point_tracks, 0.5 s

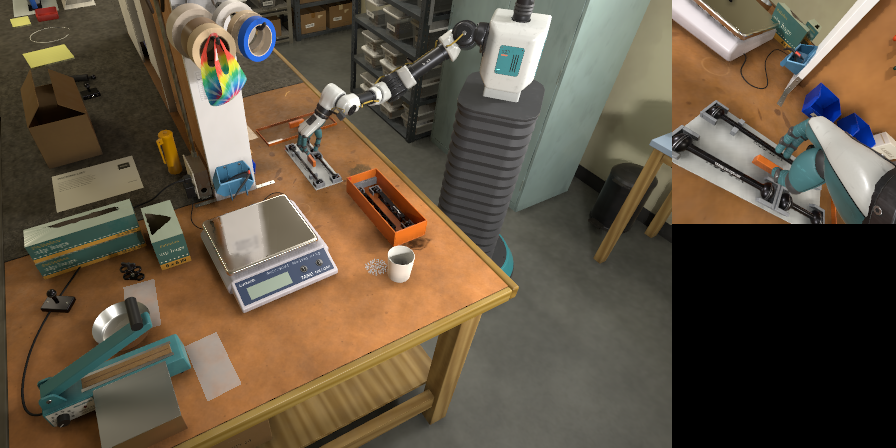R -96 -286 1822, 0 72 69, -88 33 -34, 20, tips 15 29 124, 23 64 126, 6 64 125, -10 40 66, -21 39 60. Base. Camera 1120, 0 -72 -69
0: (308.7, 121.6, 1.739)
1: (314.7, 147.3, 1.828)
2: (305.3, 150.2, 1.815)
3: (0.015, 0.029, 0.124)
4: (0.023, 0.064, 0.126)
5: (0.006, 0.064, 0.125)
6: (-0.010, 0.040, 0.066)
7: (-0.021, 0.039, 0.060)
base: (0.000, 0.000, 0.000)

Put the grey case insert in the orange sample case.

0: (309.3, 130.8, 1.766)
1: (315.2, 155.6, 1.856)
2: (305.8, 158.5, 1.842)
3: (0.015, 0.029, 0.125)
